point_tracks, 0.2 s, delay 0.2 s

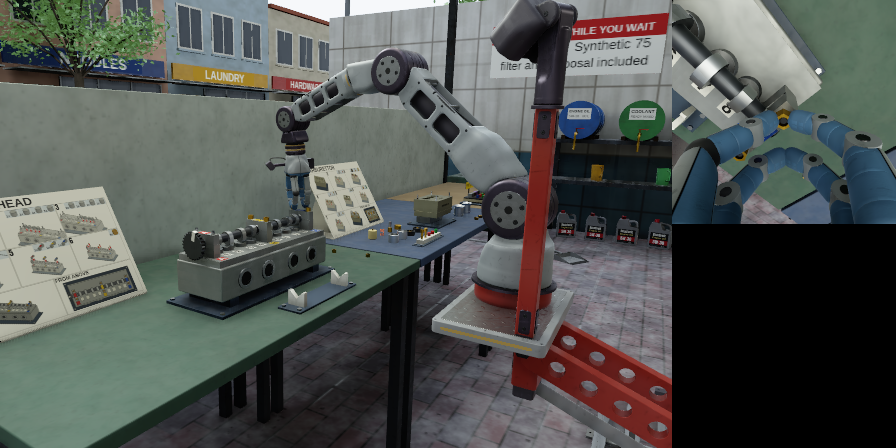R -110 -60 1502, 6 97 22, -32 -19 93, 7, tips 18 -11 146, 18 11 145, -18 6 145, -18 -4 145. Base. Camera 441, 2 -98 -20
0: (295.4, 163.2, 1.476)
1: (299.4, 203.8, 1.490)
2: (297.2, 202.4, 1.515)
3: (0.018, -0.011, 0.146)
4: (0.018, 0.011, 0.145)
5: (-0.018, 0.006, 0.145)
6: (-0.018, -0.004, 0.145)
base: (0.000, 0.000, 0.000)

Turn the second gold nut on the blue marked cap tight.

0: (295.3, 163.3, 1.472)
1: (297.3, 204.1, 1.484)
2: (299.1, 203.0, 1.504)
3: (0.019, 0.011, 0.133)
4: (0.018, -0.020, 0.127)
5: (-0.018, -0.026, 0.124)
6: (-0.018, 0.028, 0.124)
